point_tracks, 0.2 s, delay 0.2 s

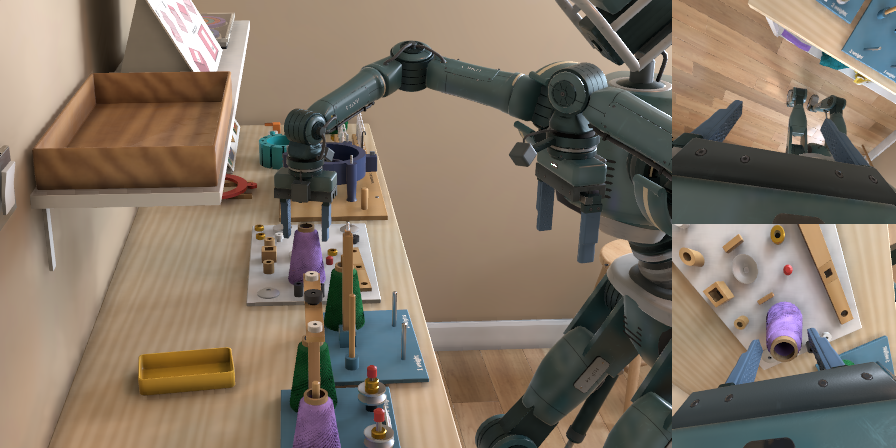R -57 16 1942, 0 93 37, 97 8 -21, 64. L 314 18 1402, 0 93 36, -27 -35 90, 110. Base. Camera 830, 0 -93 -36
0: (304.5, 171.9, 1.898)
1: (283.9, 229.8, 1.951)
2: (326.6, 233.5, 1.933)
10: (570.5, 152.8, 1.358)
11: (542.0, 219.7, 1.460)
12: (586.8, 253.9, 1.344)
base: (0.000, 0.000, 0.000)

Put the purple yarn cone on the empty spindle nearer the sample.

0: (304.6, 172.7, 1.899)
1: (289.9, 231.0, 1.949)
2: (320.5, 233.8, 1.936)
10: (570.6, 152.7, 1.358)
11: (542.1, 219.7, 1.460)
12: (586.9, 253.9, 1.344)
